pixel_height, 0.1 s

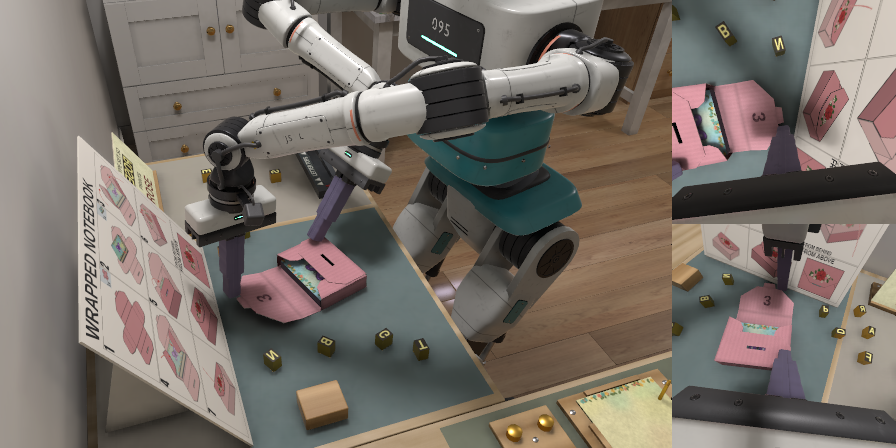R -31 673 829, -46 82 -33, -58 0 81, 0. L -165 684 702, -9 99 -7, -80 -11 -59, 0. Base. Camera 721, 0 62 79, 100 0 0

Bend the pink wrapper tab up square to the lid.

R316234043501500499500 L236277050501500498500 B500500500
